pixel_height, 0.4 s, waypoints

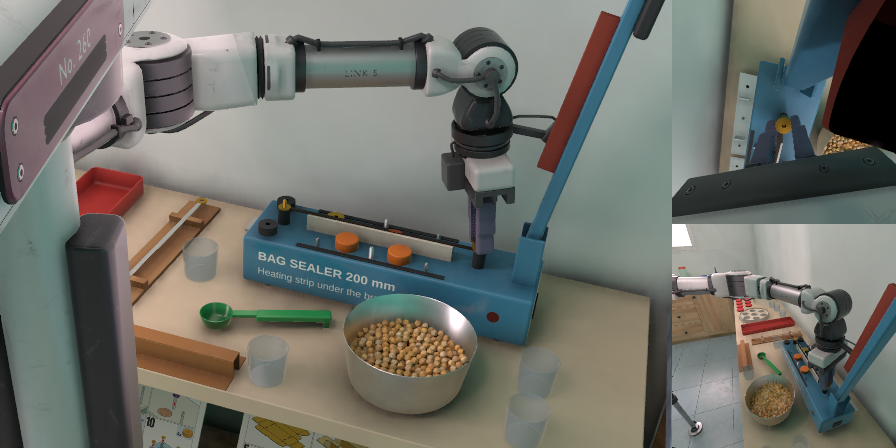R 217 598 965, 14 99 -3, 14 -5 -99, 20. Base. Camera 710, 3 52 85, 100 -7 0

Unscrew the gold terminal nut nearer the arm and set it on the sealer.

R480236112485399504480 B500500500
